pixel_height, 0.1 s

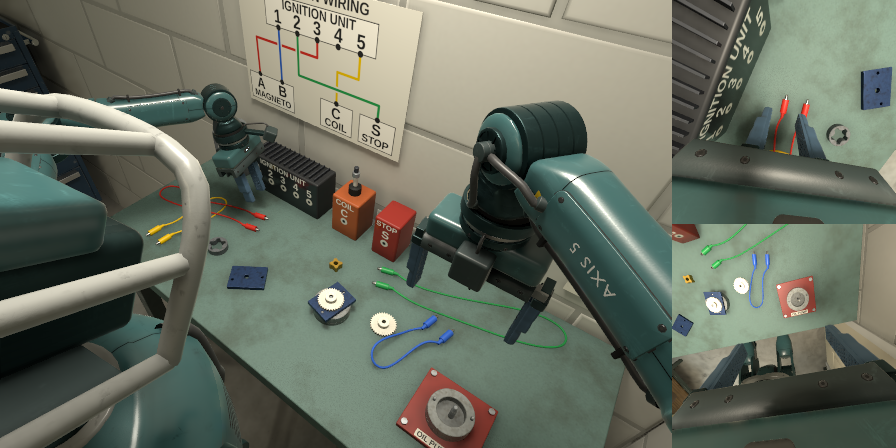R 153 379 265, 0 100 0, 80 0 -61, 110. L -166 586 698, 23 97 -10, -39 0 -92, 34. Base. Camera 665, 2 70 71, 100 -3 0

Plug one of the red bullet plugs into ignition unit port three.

R461301286 L255198054501500499495 B500500500
